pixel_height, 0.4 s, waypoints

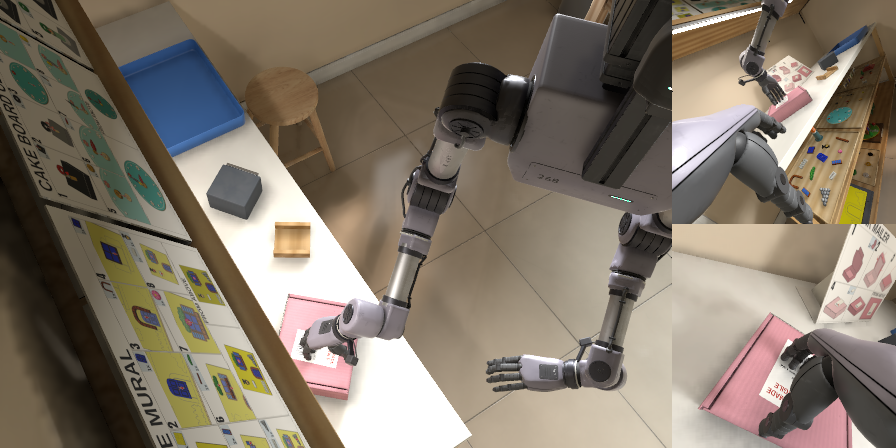R 16 1481 485, 18 98 -12, -96 20 21, 81, tips 15 -3 125, 25 96 125, 5 91 125, -15 97 122, -38 92 108. L 453 1473 444, -36 93 8, 92 37 -12, 96, tips 15 12 123, 26 -104 125, 5 -106 125, -16 -106 122, -40 -102 103. Base. Camera 1566, 2 87 50, 100 -2 0

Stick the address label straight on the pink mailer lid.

R314348095500500499506t501500500i500500500m500513500r500500500l499503499 L511372093t500500500i500498500m500501500r500500500l500500501 B500500500
